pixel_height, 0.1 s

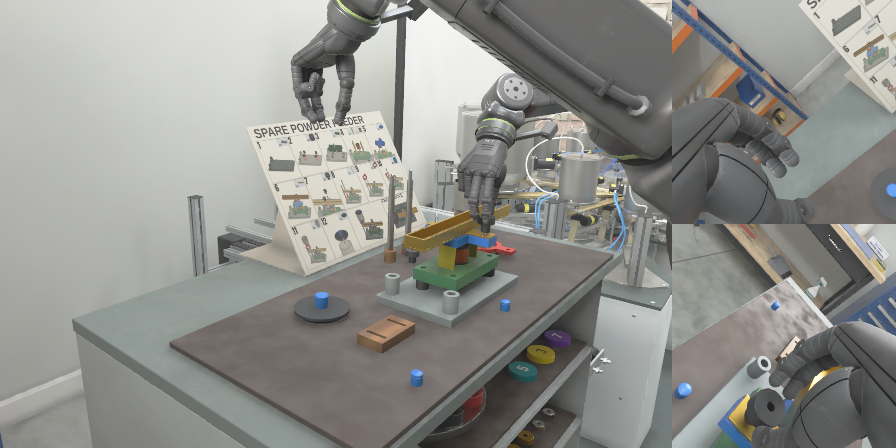R 240 244 872, -3 100 -4, -54 -5 -84, 30, tips 13 18 104, 21 61 105, 5 60 105, -9 35 48, -19 35 43. L -11 76 747, 0 100 0, 75 0 -66, 25, tips 13 -21 105, 20 -58 105, 5 -58 105, -8 -34 56, -18 -33 50. Base. Camera 397, 0 29 96, 100 0 0

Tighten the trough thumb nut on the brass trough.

R484213152498436500501t500500500i499500500r500499504l501498504 L327114321500500500501t500501500i501500501m500500500r500500500l500500500
